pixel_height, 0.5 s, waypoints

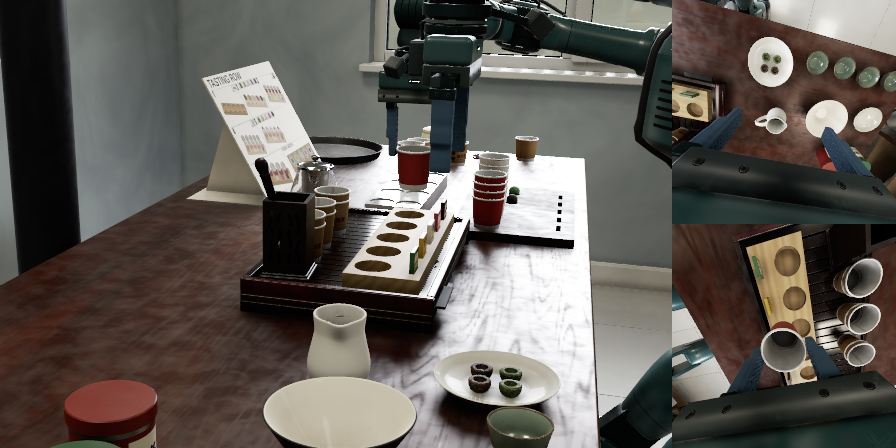R 127 255 1326, 1 100 0, -97 1 26, 58. L 123 175 911, 0 100 0, -26 0 -97, 110. Base. Camera 476, 1 27 96, 100 -2 0

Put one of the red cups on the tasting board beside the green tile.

R380189177500500501499 L448149301500500500500 B500500500
